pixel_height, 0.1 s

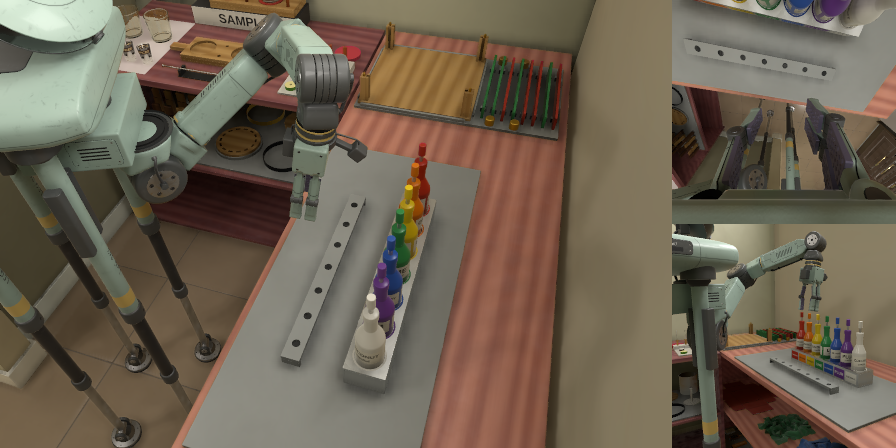R -74 666 666, -16 99 2, -14 0 -99, 55. Base. Camera 981, -3 74 67, 100 4 0

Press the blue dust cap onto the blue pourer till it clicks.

R303195315500500501500 B500500500
